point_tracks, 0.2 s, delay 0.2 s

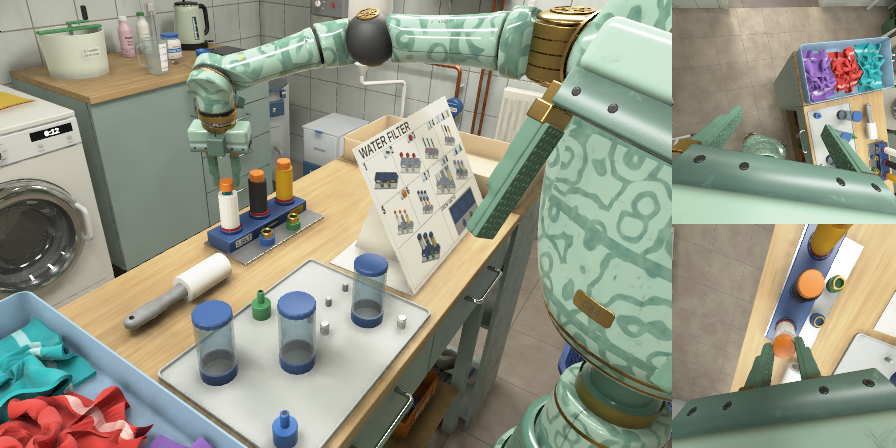R -223 -91 1010, -2 79 61, 100 4 -2, 30. L 124 30 262, -43 82 36, -51 -56 65, 110. Base. Camera 598, 3 -86 -51
0: (218.2, 124.2, 0.937)
1: (213.3, 177.7, 1.011)
2: (237.7, 178.6, 1.010)
10: (736.3, 66.4, 0.218)
11: (483.2, 213.2, 0.304)
12: (691.7, 373.7, 0.219)
base: (0.000, 0.000, 0.000)

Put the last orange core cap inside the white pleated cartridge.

0: (219.4, 130.1, 0.942)
1: (215.4, 182.9, 1.015)
2: (236.8, 183.8, 1.015)
10: (736.6, 65.9, 0.218)
11: (483.5, 212.7, 0.304)
12: (691.9, 373.1, 0.220)
